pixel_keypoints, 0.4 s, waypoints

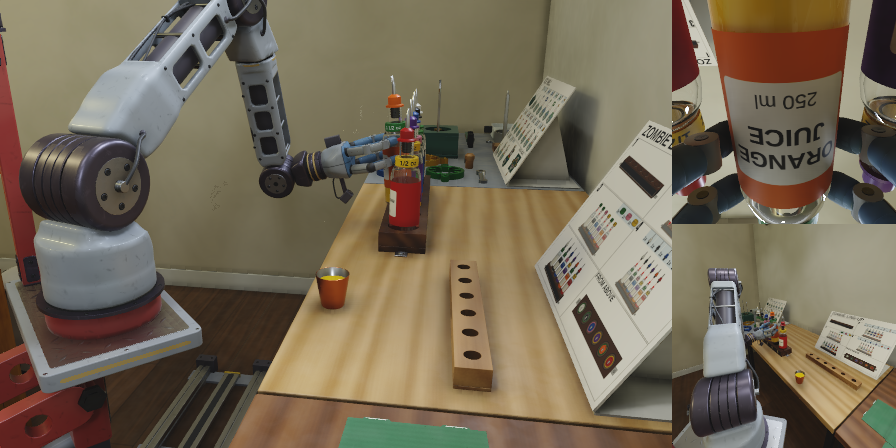R 118 -154 1166, 95 -20 -24, 17 -31 93, 50, tips 18 -32 146, 18 34 146, -18 32 146, -18 -31 146. Base. Camera 400, -1 -95 -31

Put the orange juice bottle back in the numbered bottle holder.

R506415500560399506563392495t500537485i501448473m501451475r501548476 B500500500
